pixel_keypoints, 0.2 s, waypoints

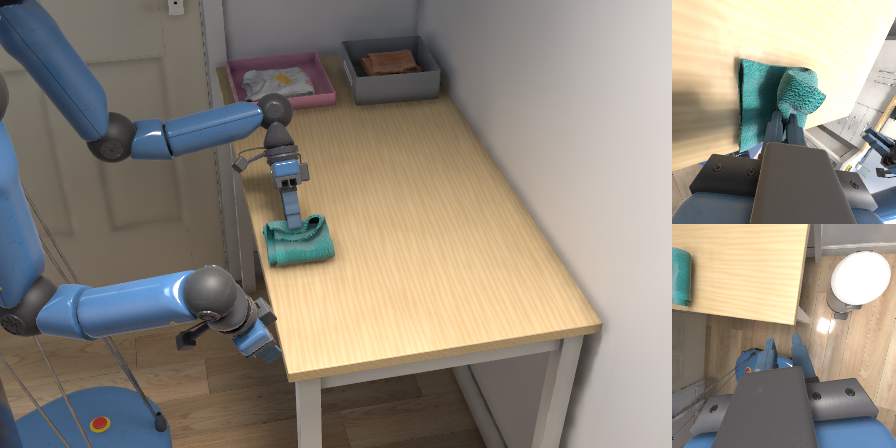R -111 199 1429, 30 46 84, 49 68 -54, 23. L -84 -3 1750, 17 98 4, 15 2 -99, 10. Base. Camera 1093, 0 -80 -60

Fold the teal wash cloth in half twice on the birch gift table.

R403640500 L447411511457499510456499506 B500500500
